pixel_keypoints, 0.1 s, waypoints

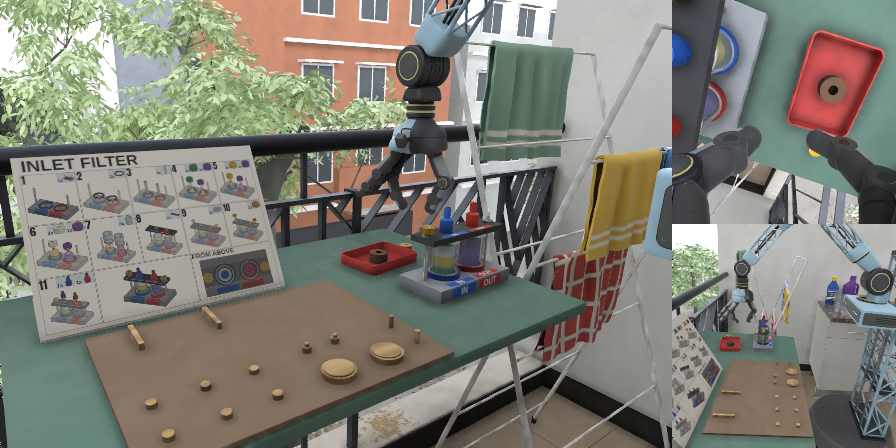R 173 -49 1067, -1 97 26, -82 -15 55, 42, tips 0 -33 176, 30 123 158, 0 32 178, -30 124 157. Base. Camera 386, 2 -96 -27

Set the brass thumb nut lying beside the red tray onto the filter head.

R579394531588478533565472529t500500500i500503497m500500500r500500500 B500500500
